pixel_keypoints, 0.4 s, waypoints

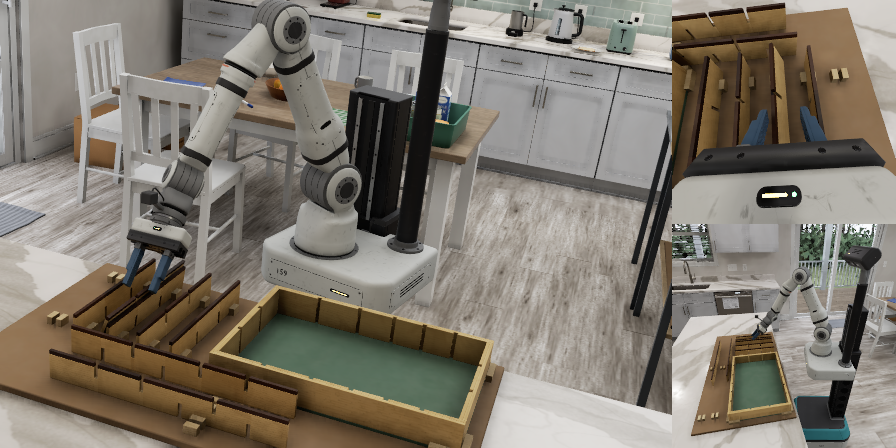R -374 114 1609, -30 89 -33, -94 -22 27, 46. Base. Camera 835, 11 -92 -38

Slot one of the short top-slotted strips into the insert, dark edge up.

R329503500311588503301585496 B500500500
